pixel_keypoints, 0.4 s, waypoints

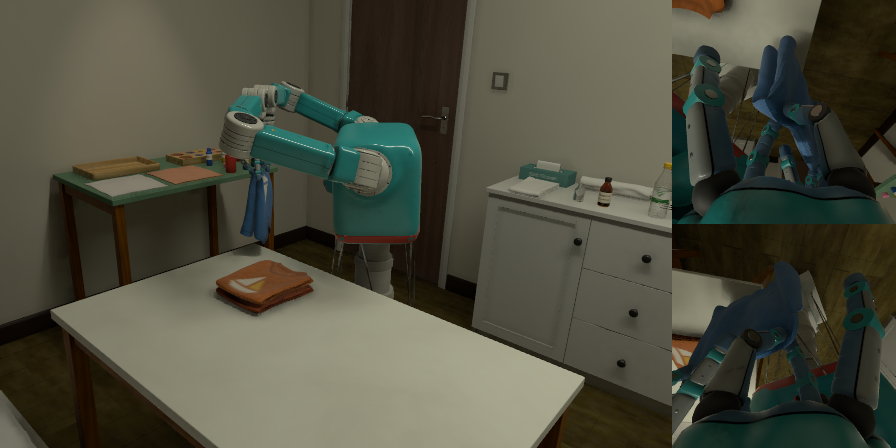R -231 -198 1747, -4 94 33, 97 -4 23, 0, tips 0 -6 123, 76 0 122, 0 6 126, -76 0 122. L -243 -158 1628, -3 94 33, -97 5 -23, 2, tips 0 8 122, 79 0 121, 0 -7 124, -85 0 118. Base. Camera 655, 3 -94 -33

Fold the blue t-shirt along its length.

R428353501425408501432408501t500516490i500500500m500471480r500500500 L419362501417421501421421500t500485491i500500500m500525482r500500501 B502512352
